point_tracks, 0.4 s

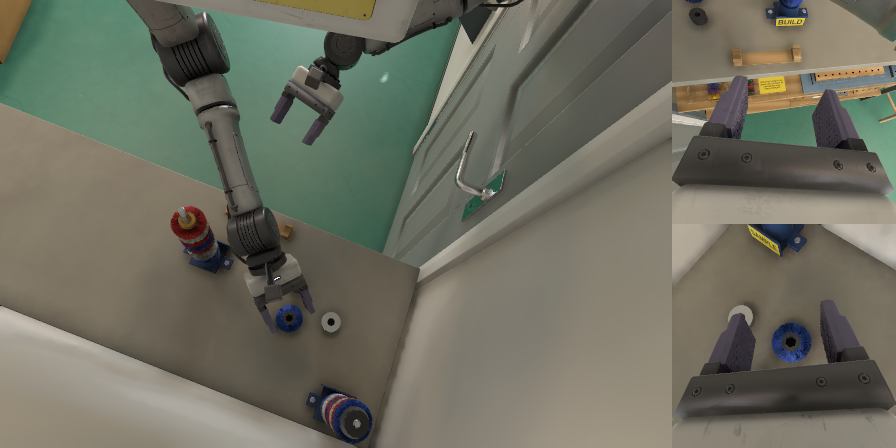R -87 169 745, 32 90 29, -87 40 -27, 67. L -83 -188 774, -56 80 21, -80 -58 10, 66. Base. Camera 841, 13 -35 -93
0: (264.5, 257.3, 0.710)
1: (309.3, 302.6, 0.757)
2: (267.3, 324.1, 0.733)
10: (326.6, 72.3, 0.749)
11: (275.2, 114.4, 0.779)
12: (310.3, 139.2, 0.770)
base: (0.000, 0.000, 0.000)

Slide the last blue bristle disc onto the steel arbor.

0: (266.2, 261.4, 0.732)
1: (309.5, 305.1, 0.779)
2: (268.8, 326.0, 0.756)
10: (326.6, 72.3, 0.749)
11: (275.2, 114.4, 0.779)
12: (310.3, 139.1, 0.770)
